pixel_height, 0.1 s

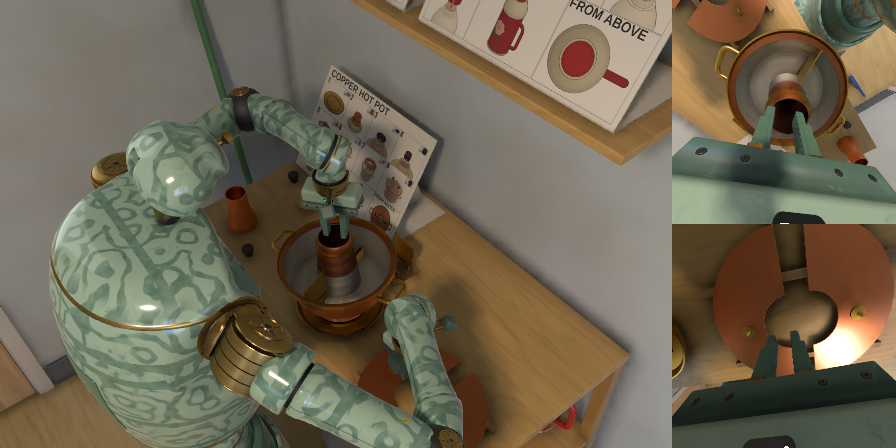R 62 1241 764, 1 100 1, 62 0 -79, 19. L -75 1040 995, 0 100 -1, -96 0 28, 26. Base. Camera 1309, -5 72 70, 100 7 0

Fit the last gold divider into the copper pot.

R410377068 L353218264500473500500 B500500500
